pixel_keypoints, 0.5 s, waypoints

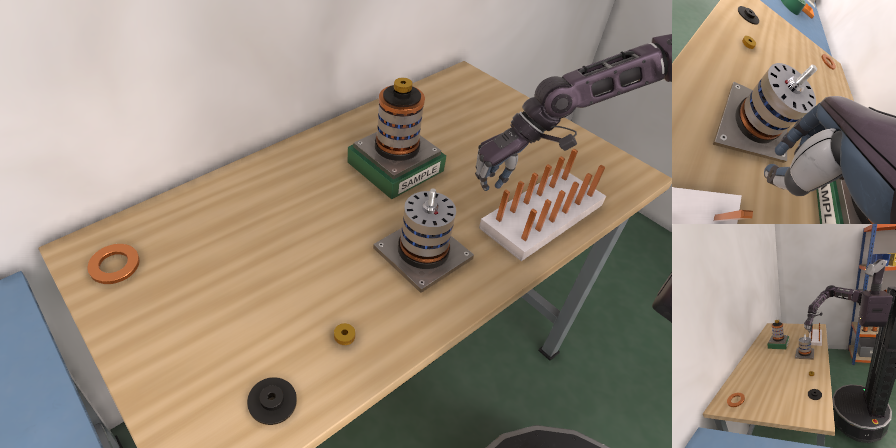R 311 -78 1107, 0 72 69, -97 18 -18, 5, tips 13 26 104, 13 51 105, 5 37 62, -8 34 55, -18 33 50. Base. Camera 891, 0 -69 -72

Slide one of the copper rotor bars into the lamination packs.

R683376527673442532664451525t499498500i499504501m500501500r500500501l500500500 B500500500
